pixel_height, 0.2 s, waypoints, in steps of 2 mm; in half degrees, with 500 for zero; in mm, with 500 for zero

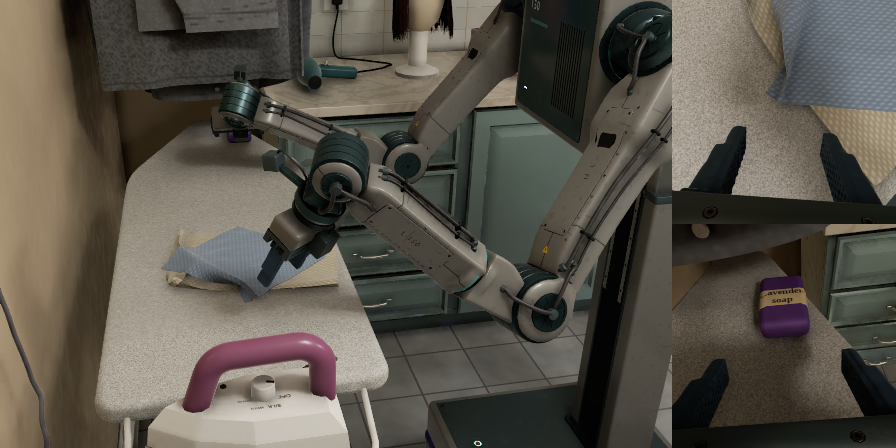R -217 545 1596, -13 54 83, 99 0 16, 88. L -79 532 947, -40 87 30, 61 1 79, 58. Camera 1482, 0 44 90, 100 0 0

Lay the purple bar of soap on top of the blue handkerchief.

R238130465501499500500 L304266481505494505500
